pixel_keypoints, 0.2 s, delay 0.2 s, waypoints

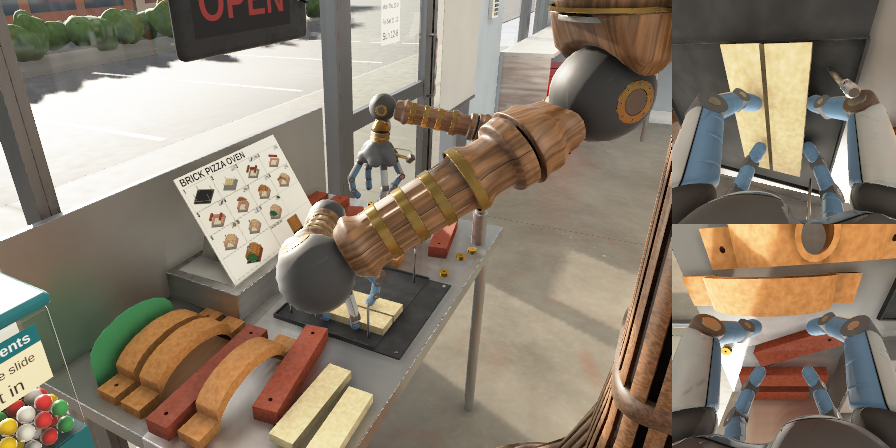R 125 -103 1714, -5 88 48, -97 8 -25, 92, tips 0 -56 179, 56 0 179, 0 56 179, -56 0 179. L 29 205 1306, 17 77 61, 27 56 -78, 92, tips 0 56 179, 56 0 179, 0 -56 178, -56 1 179. Base. Camera 787, -4 -90 -43

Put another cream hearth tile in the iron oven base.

R541400501554450501520453500t500500500i500500500m500500500r500500500 L504569502517644505505601500t500500500i500500500m501499500r500500500 B500500500
